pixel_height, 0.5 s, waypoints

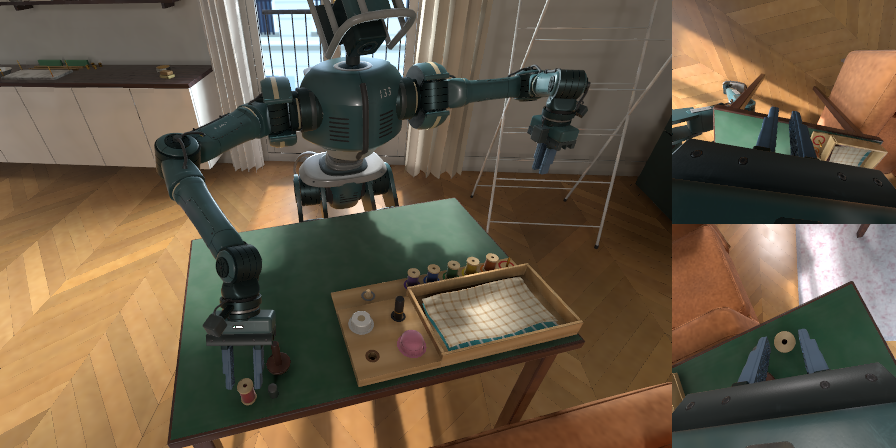R -178 613 357, -1 85 -52, -100 -1 -1, 38. L 516 482 857, 1 100 -1, 23 -1 -97, 16. Base. Camera 666, -2 61 80, 100 3 0

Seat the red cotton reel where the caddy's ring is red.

R245383040500500500500 L540166184 B500499500
